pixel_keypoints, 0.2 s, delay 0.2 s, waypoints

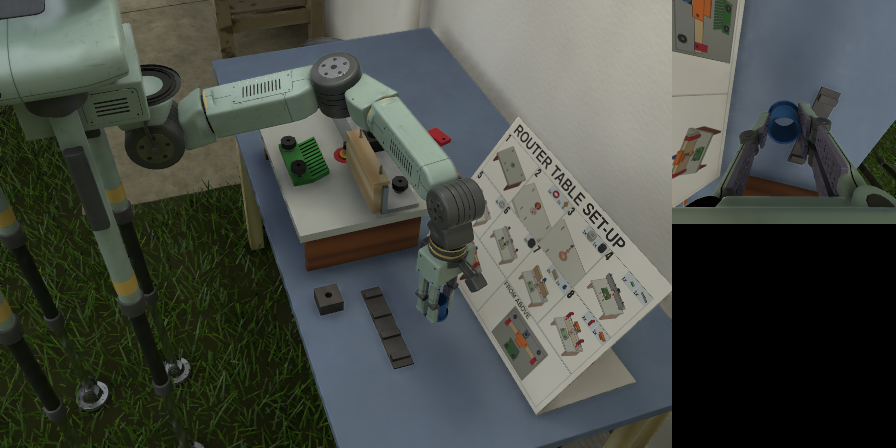R 183 143 1172, 0 71 71, -81 42 -42, 34. Base. Camera 1030, 1 -70 -71

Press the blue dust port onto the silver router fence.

R606504514606563513590582514 B500500500
